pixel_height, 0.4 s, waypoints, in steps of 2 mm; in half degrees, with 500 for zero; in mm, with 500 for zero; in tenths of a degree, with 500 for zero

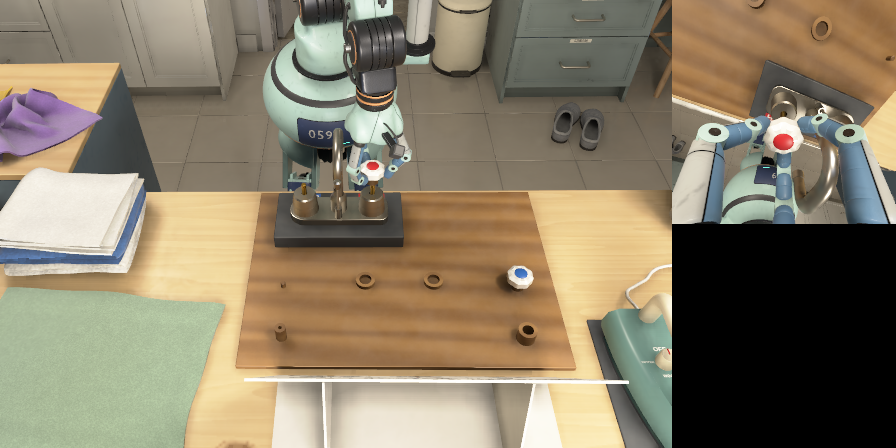R 45 727 811, 0 100 2, -99 -1 16, 36, tips 0 -26 145, 22 13 145, -24 14 146. Base. Camera 1738, -2 73 68, 100 3 0

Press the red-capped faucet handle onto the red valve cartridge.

R371176497500500500485t500530484i465481476m536478474
